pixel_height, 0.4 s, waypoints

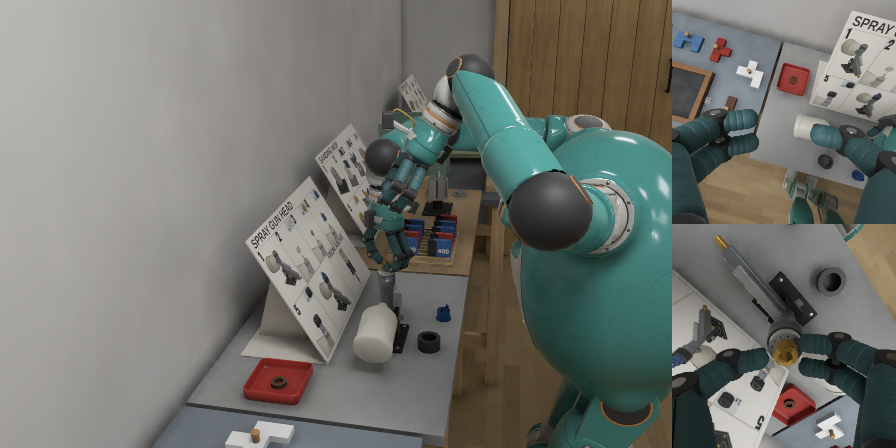R 73 568 1181, -1 100 0, 58 1 -82, 24, tips 0 -21 129, 12 20 130, -12 20 130. L 61 351 975, -57 82 3, 3 -1 100, 42, tips 0 31 129, 12 -29 130, -12 -29 130. Base. Camera 739, -2 37 93, 100 5 0

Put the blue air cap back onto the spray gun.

R384265172500501500489t500506500i500495500m500496500 L383200388500500500499t500501500i500501500m500500500 B500500500
